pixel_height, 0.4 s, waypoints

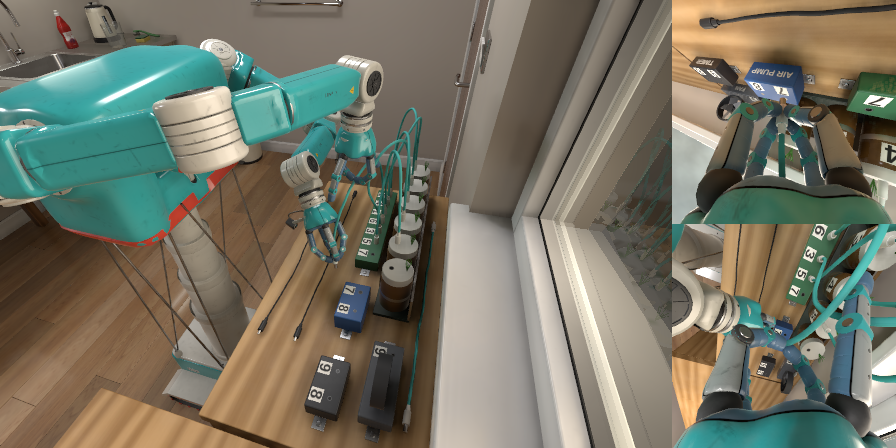R 26 406 608, -2 100 2, 76 3 -65, 1, tips 0 -6 112, 83 0 119, 0 8 112, -75 0 122. L -23 565 536, 34 76 -55, -21 64 74, 7, tips 0 9 123, 12 0 122, 0 -11 123, -9 0 122. Base. Camera 672, -2 66 75, 100 4 0

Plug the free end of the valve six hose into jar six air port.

R353180266500500500510t500491498i511500492m500507498r483500490 L334255106500500500493t500479485i472500479m500532476r526500480 B500500500
